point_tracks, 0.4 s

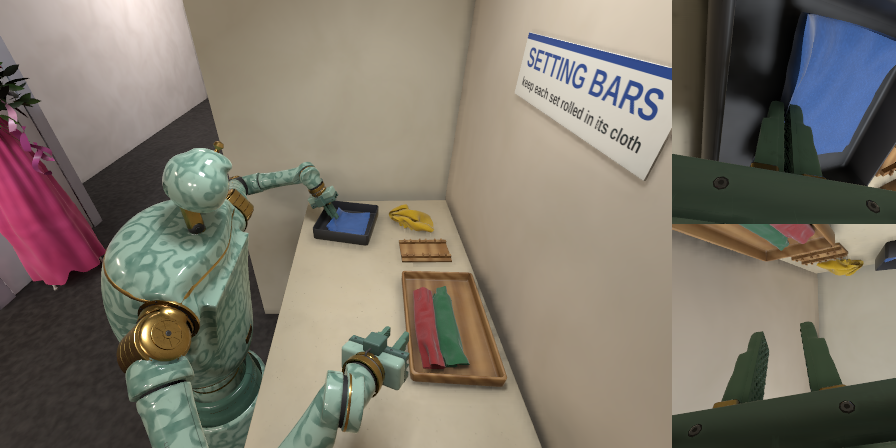R 119 225 668, 53 -18 83, -85 -11 52, 29. L -5 -31 1364, 49 78 39, 83 -28 -48, 3. Base. Camera 786, -5 -82 -57
0: (367.5, 367.5, 0.569)
1: (405.9, 338.7, 0.655)
2: (383.1, 331.6, 0.681)
10: (318.7, 191.5, 1.317)
11: (336.0, 214.5, 1.358)
12: (331.3, 216.2, 1.369)
base: (0.000, 0.000, 0.000)

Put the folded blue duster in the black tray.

0: (367.6, 367.6, 0.569)
1: (406.0, 338.7, 0.655)
2: (383.2, 331.7, 0.681)
10: (318.0, 192.7, 1.320)
11: (335.2, 215.6, 1.362)
12: (330.9, 217.2, 1.372)
